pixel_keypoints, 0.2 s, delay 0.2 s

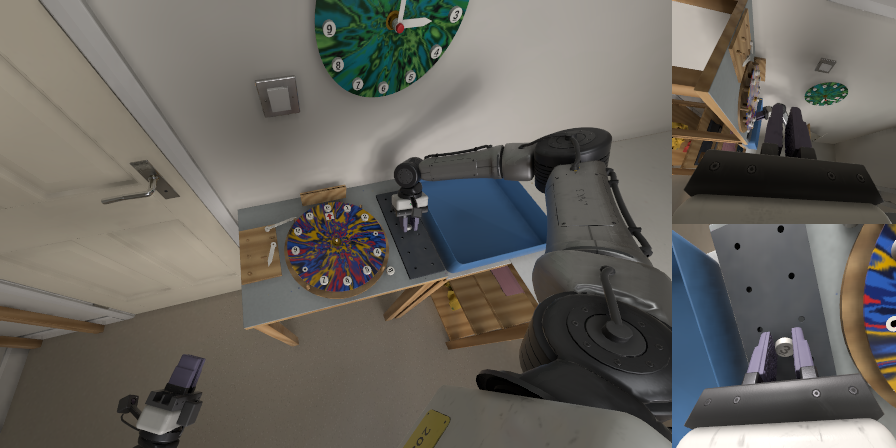R 231 4 772, 11 87 47, -99 15 -4, 22. L -296 285 499, 21 -85 48, 0 -49 -87, 8. Base. Head -43 59. Camera 692, 0 -51 -86

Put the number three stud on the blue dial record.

R575440456572495463566495467 L324816500351705494360705505 B500500500 E500500
